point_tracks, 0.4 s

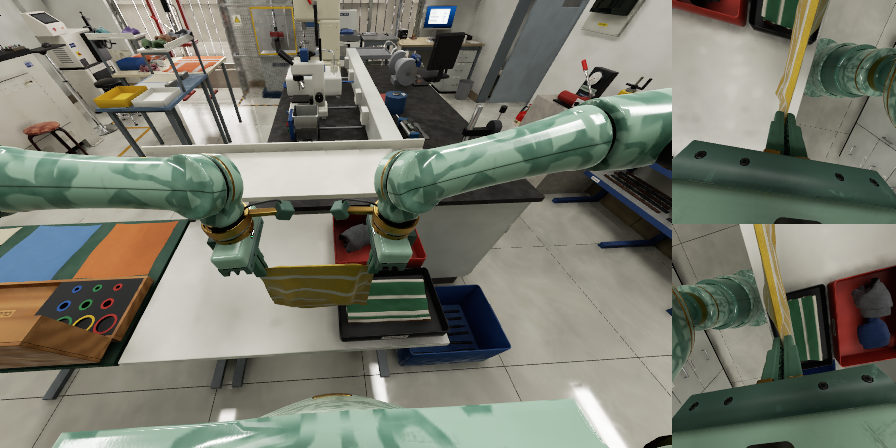R 75 83 448, -11 67 73, -5 -74 67, 3. L -149 89 442, 10 66 74, 5 74 -67, 3. Base. Head -3 48. Camera 687, 0 -67 -74
0: (389.5, 224.5, 0.361)
1: (373.4, 269.7, 0.441)
2: (371.5, 259.8, 0.456)
10: (233.2, 228.6, 0.353)
11: (258.6, 273.1, 0.435)
12: (260.6, 262.8, 0.450)
base: (0.000, 0.000, 0.000)
head: (-0.051, 0.836)

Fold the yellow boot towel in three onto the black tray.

0: (421.5, 226.3, 0.356)
1: (399.7, 272.2, 0.435)
2: (396.6, 261.1, 0.452)
10: (263.8, 230.7, 0.348)
11: (283.8, 276.0, 0.429)
12: (285.1, 264.2, 0.446)
head: (-0.054, 0.838)
